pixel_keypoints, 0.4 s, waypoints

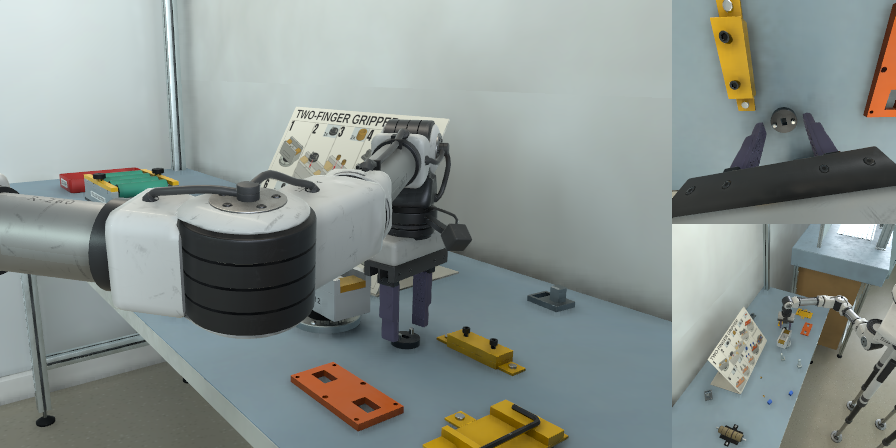R 89 126 806, 0 97 25, -68 18 -71, 53. Base. Camera 1141, 0 -97 -24

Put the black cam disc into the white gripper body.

R570527504576656487560668522
